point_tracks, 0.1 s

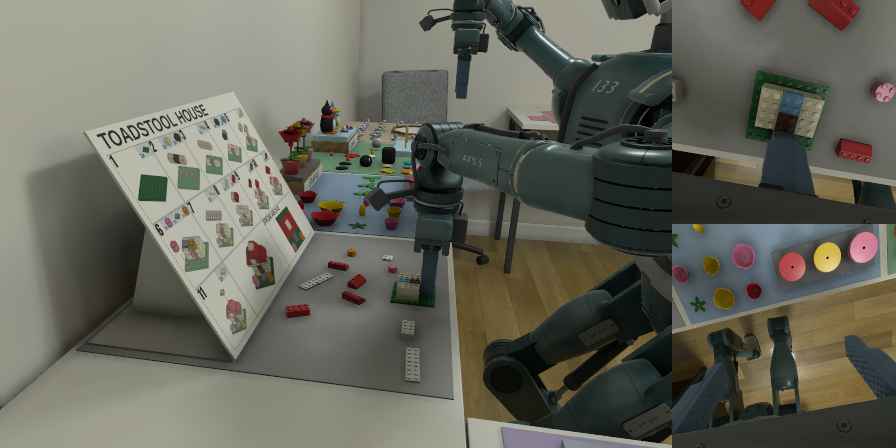R 266 -286 1088, -1 94 35, 20 -34 92, 110. L 136 90 756, -3 94 35, 21 -34 92, 0. Base. Camera 363, 1 -94 -35
0: (465.8, 28.6, 1.046)
1: (460.8, 91.9, 1.028)
2: (459.2, 86.1, 1.148)
10: (434.7, 207.2, 0.714)
11: (426.9, 280.8, 0.765)
12: (426.3, 286.9, 0.747)
base: (0.000, 0.000, 0.000)

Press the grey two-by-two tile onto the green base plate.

0: (464.9, 28.5, 1.046)
1: (460.0, 91.8, 1.028)
2: (458.5, 86.0, 1.147)
10: (433.7, 213.3, 0.717)
11: (426.7, 286.3, 0.768)
12: (426.1, 292.5, 0.750)
